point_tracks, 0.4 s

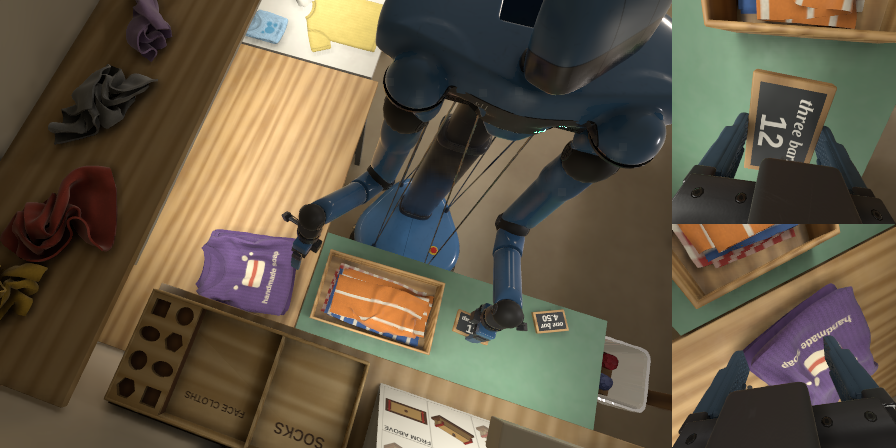R -107 100 1220, -18 53 83, -48 68 -55, 85. L 442 329 1191, -6 41 91, 39 -83 39, 74. Base. Camera 1398, 0 -27 -96
0: (306.7, 235.0, 1.120)
1: (310.7, 242.1, 1.248)
2: (293.7, 265.5, 1.191)
10: (489.5, 319.5, 1.081)
11: (476.6, 312.1, 1.209)
12: (469.5, 339.9, 1.172)
base: (0.000, 0.000, 0.000)

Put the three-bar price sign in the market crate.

0: (306.8, 234.9, 1.120)
1: (310.7, 242.1, 1.248)
2: (293.8, 265.5, 1.191)
10: (462.4, 310.2, 1.088)
11: (451.7, 304.1, 1.215)
12: (445.1, 330.5, 1.180)
